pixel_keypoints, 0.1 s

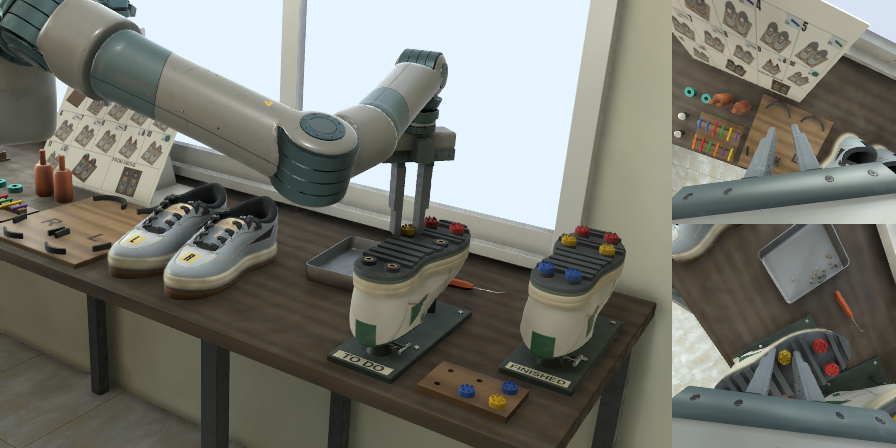R 120 3 1366, -6 94 34, 94 -7 34, 31. L -499 -279 1831, -5 94 33, 100 6 -2, 28. Base. Camera 637, 6 -94 -33

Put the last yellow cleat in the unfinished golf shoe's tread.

R577389496557494496584491497 L279236500 B500500500
